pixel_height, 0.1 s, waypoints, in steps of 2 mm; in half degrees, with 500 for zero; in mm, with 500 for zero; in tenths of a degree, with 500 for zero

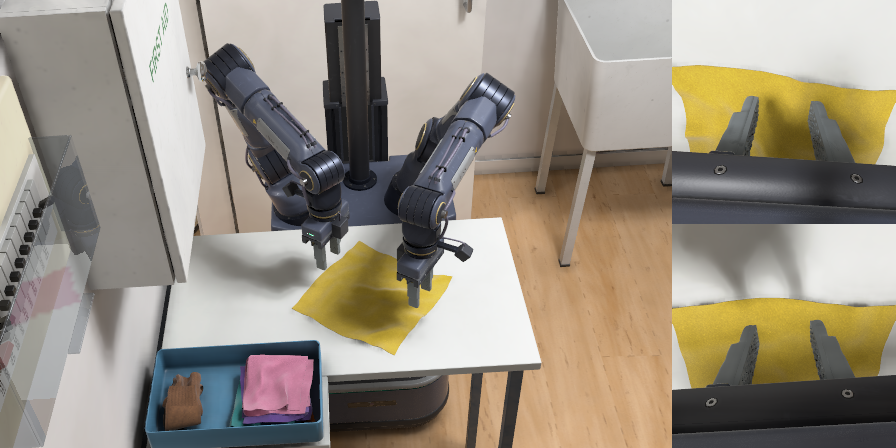R -78 1231 1290, 0 100 0, 52 0 85, 44. L 106 1231 1173, 0 100 -1, -53 0 -85, 42. Base. Camera 2169, -3 66 75, 100 5 0

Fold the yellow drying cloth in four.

R327255469500501500500 L416293468500501500500 B500500500
